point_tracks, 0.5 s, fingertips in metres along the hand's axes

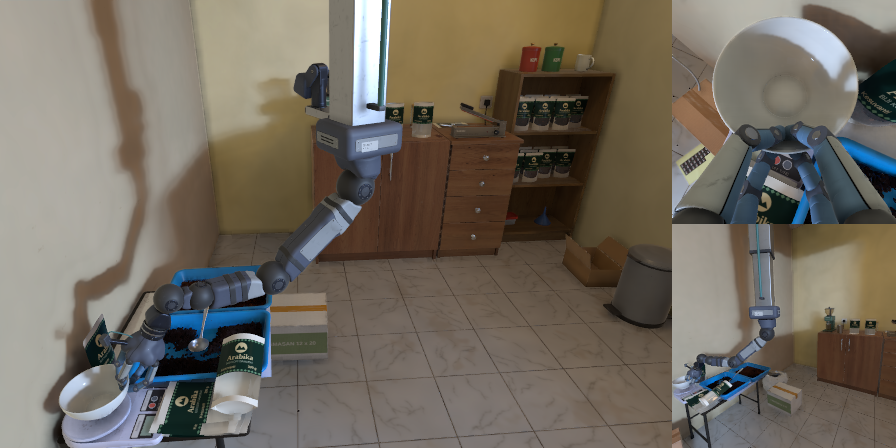R -523 400 1038, -47 87 11, 16 -4 99, 2, tips 0 -6 145, 7 1 145, -1 13 144, -13 1 144. Base. Camera 912, 0 -91 -42
0: (145.2, 343.0, 1.024)
1: (121.9, 385.5, 1.027)
2: (127.8, 381.7, 1.049)
3 thumb: (0.000, -0.006, 0.145)
4 index: (0.007, 0.001, 0.145)
5 middle: (-0.001, 0.013, 0.144)
6 ring: (-0.013, 0.001, 0.144)
base: (0.000, 0.000, 0.000)

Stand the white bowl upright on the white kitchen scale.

0: (142.6, 350.1, 1.037)
1: (119.2, 391.5, 1.041)
2: (124.7, 388.1, 1.061)
3 thumb: (-0.001, 0.015, 0.130)
4 index: (-0.029, 0.000, 0.112)
5 middle: (0.014, -0.005, 0.132)
6 ring: (0.011, -0.013, 0.127)
